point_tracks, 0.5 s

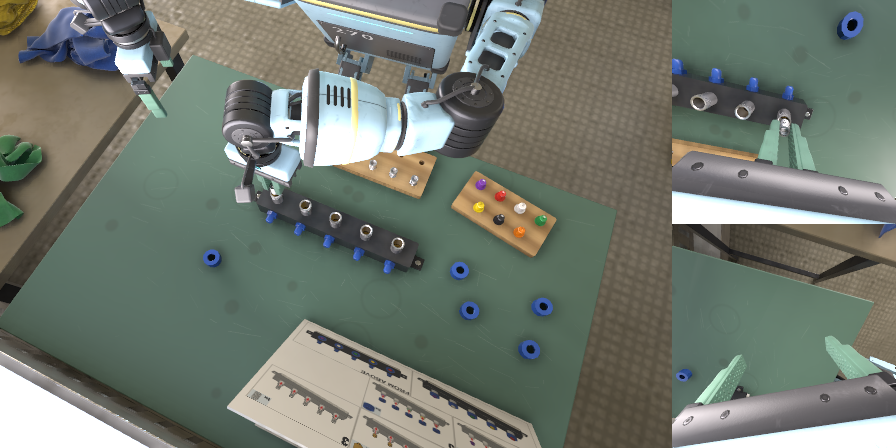R -328 -263 792, 2 37 93, -5 -93 37, 110. L -114 -71 764, 2 37 93, -91 -38 17, 14. Base. Camera 1628, -1 -37 -93
0: (132.3, 34.6, 0.680)
1: (158.2, 112.9, 0.768)
2: (165.3, 57.6, 0.816)
10: (260.5, 148.9, 0.653)
11: (264.3, 180.6, 0.767)
12: (280.8, 187.3, 0.761)
base: (0.000, 0.000, 0.000)

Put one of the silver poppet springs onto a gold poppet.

0: (132.3, 34.5, 0.680)
1: (158.1, 112.8, 0.768)
2: (165.3, 57.5, 0.816)
10: (261.7, 152.0, 0.663)
11: (266.6, 183.3, 0.777)
12: (280.3, 188.9, 0.772)
